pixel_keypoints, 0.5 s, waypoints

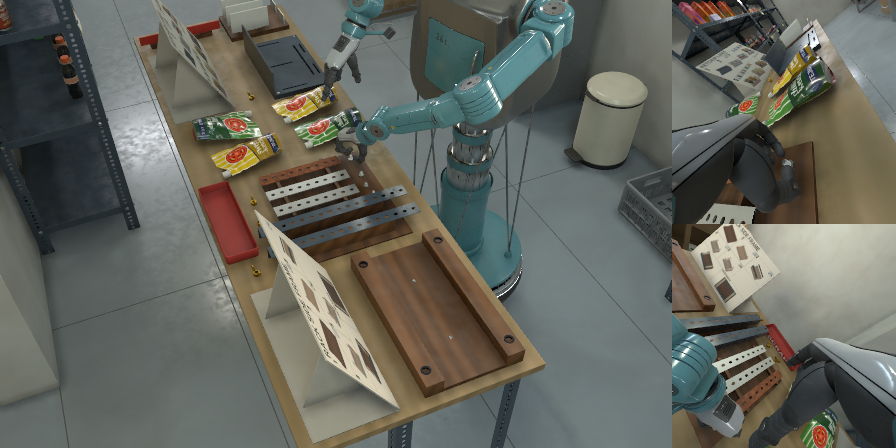R 13 -352 1882, 3 71 70, -75 48 -45, 72, tips 15 -12 123, 16 105 124, 6 44 74. L 40 -185 2064, -3 68 74, 79 47 -40, 7, tips 17 -31 106, 18 -63 107, 6 -43 75. Base. Camera 2178, -3 -71 -70

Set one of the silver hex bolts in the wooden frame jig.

R503235500t500500500i500500500m500500500 L515354501516405502510400500t500495500i500504501m500500500
